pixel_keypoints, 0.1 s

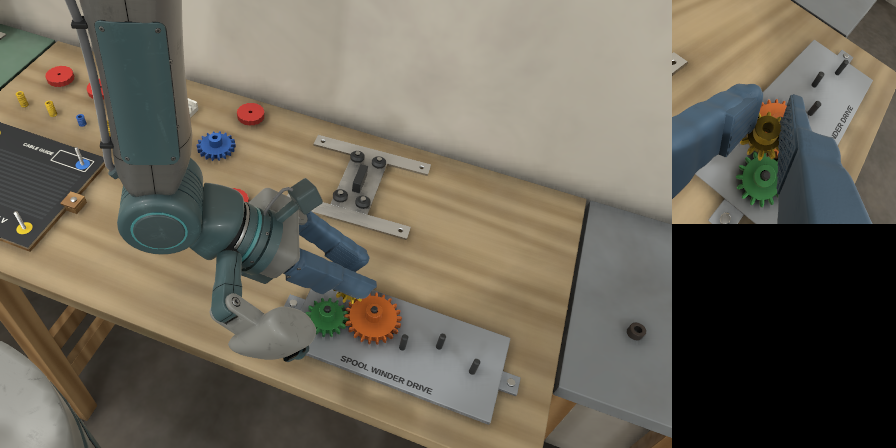R 27 68 713, 77 36 53, 6 79 -61, 18. Camera 685, 4 -62 -78

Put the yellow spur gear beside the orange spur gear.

R473570483555614472557637488
